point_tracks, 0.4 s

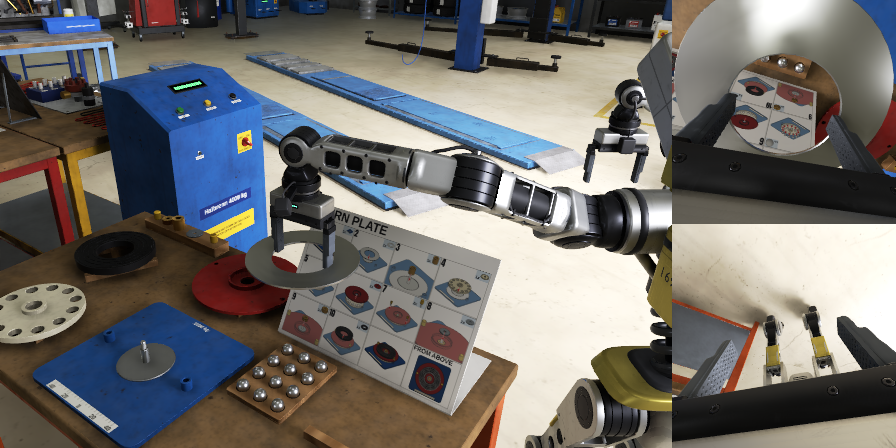R 688 -117 1439, -1 89 45, 100 0 2, 110. L -62 54 1080, -1 89 45, -85 -25 46, 100. Base. Camera 793, 1 -89 -45
0: (621.3, 130.0, 1.385)
1: (584.1, 176.1, 1.438)
2: (635.7, 176.4, 1.440)
10: (300.7, 193.3, 1.025)
11: (276.1, 243.4, 1.107)
12: (328.8, 260.7, 1.052)
base: (0.000, 0.000, 0.000)

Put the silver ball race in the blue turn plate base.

0: (621.4, 130.0, 1.386)
1: (584.3, 176.1, 1.439)
2: (635.8, 176.5, 1.441)
10: (301.5, 191.8, 1.023)
11: (274.6, 241.4, 1.108)
12: (331.8, 260.1, 1.048)
base: (0.057, 0.003, 0.083)
